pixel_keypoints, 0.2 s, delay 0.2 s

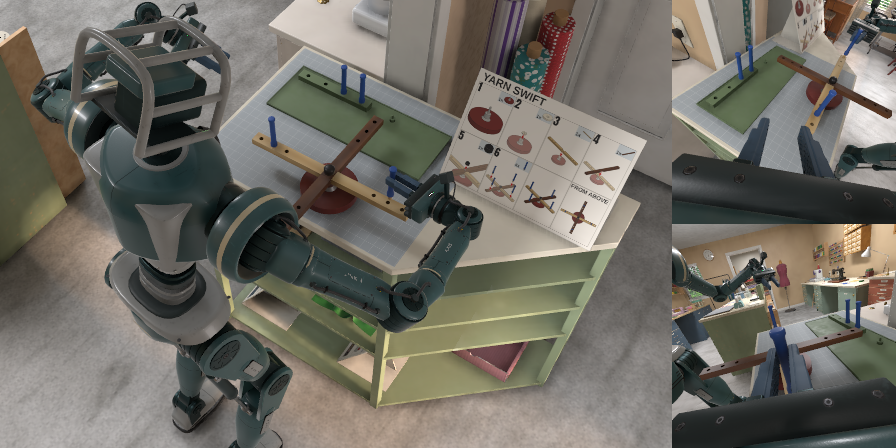R 134 -104 1835, -75 -49 45, 66 -61 44, 13. L -286 -405 1981, 81 47 36, -21 80 -57, 38. Base. Camera 1598, 1 -58 -81

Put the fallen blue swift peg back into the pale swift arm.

R596472504551440505559431504 B500500500
